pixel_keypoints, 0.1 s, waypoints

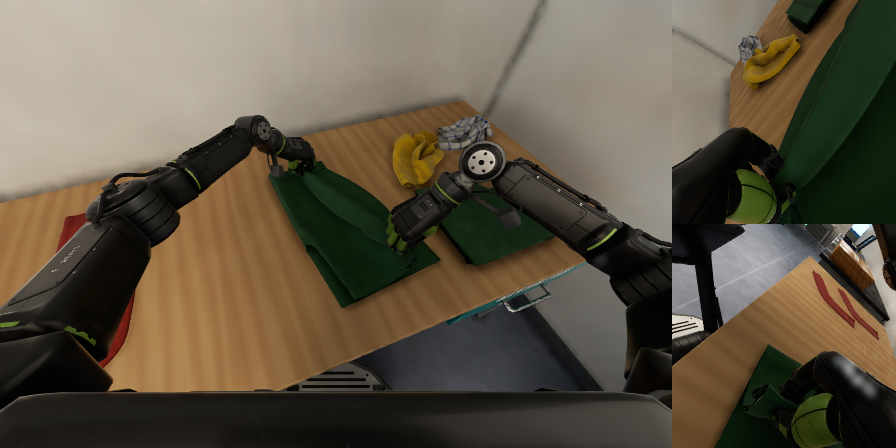R 155 52 554, 1 57 82, -92 32 -22, 0, tips 16 44 122, 20 59 125, 4 59 125, -13 54 122, -28 56 110. L -103 -156 771, -9 38 92, -91 34 -23, 0, tips 16 -44 122, 20 -60 125, 4 -58 125, -13 -54 122, -28 -56 109. Base. Head 0 54. Camera 1388, 0 -58 -81

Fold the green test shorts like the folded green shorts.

R579477453569529461561533461t502522489i500484494m501492496r500499500l500501500 L462381492458422491468418494t502478489i500516494m500508496r500500500l500499500 B500500500 E500497
